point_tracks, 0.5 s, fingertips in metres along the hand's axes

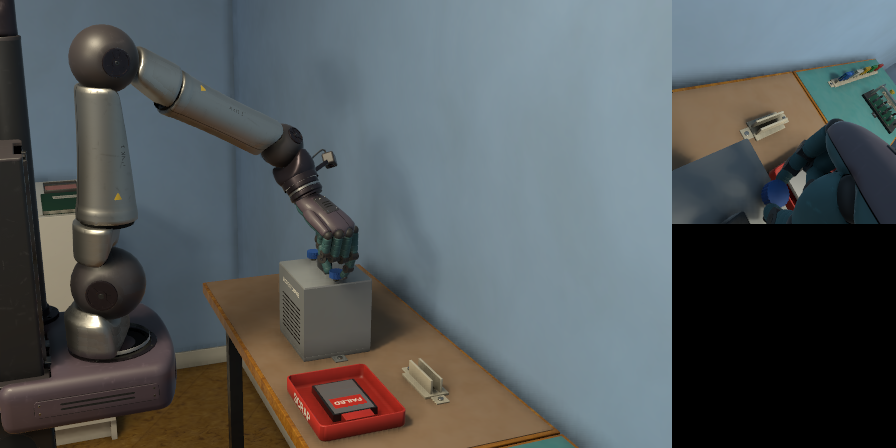R 0 80 1418, -2 95 30, 79 20 -58, 10, tips 15 30 124, 15 64 125, 7 45 63, -10 43 56, -22 42 51. Camera 1493, 1 -96 -29
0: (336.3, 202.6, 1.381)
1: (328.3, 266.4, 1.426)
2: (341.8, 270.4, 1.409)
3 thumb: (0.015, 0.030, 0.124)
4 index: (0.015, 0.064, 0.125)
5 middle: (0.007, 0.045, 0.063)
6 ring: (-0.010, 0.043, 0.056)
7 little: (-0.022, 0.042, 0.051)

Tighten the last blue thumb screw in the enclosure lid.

0: (336.2, 202.3, 1.384)
1: (337.2, 266.3, 1.428)
2: (334.0, 270.1, 1.410)
3 thumb: (0.017, 0.038, 0.122)
4 index: (0.017, 0.055, 0.123)
6 ring: (-0.010, 0.044, 0.056)
7 little: (-0.021, 0.042, 0.051)
